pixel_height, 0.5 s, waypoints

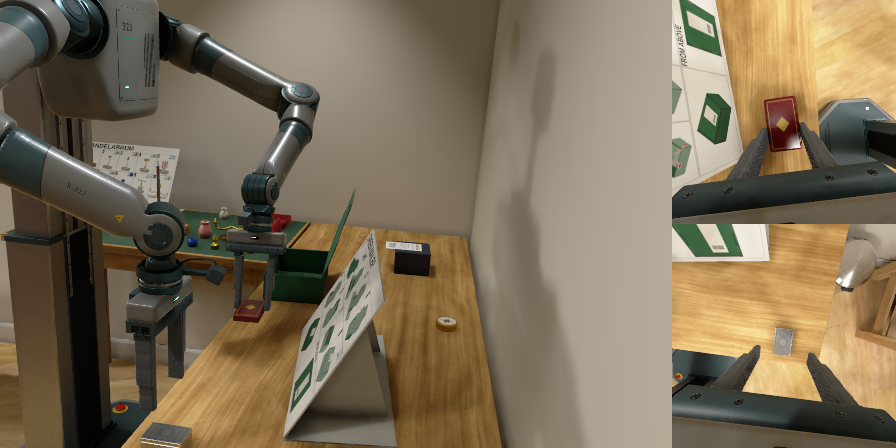R -247 499 811, -1 100 0, -17 0 -98, 86. L -160 523 1207, -2 97 -24, -100 0 8, 57. Base. Camera 610, 1 26 97, 100 -6 0

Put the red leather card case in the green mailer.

R162384112 L271270118500436500490
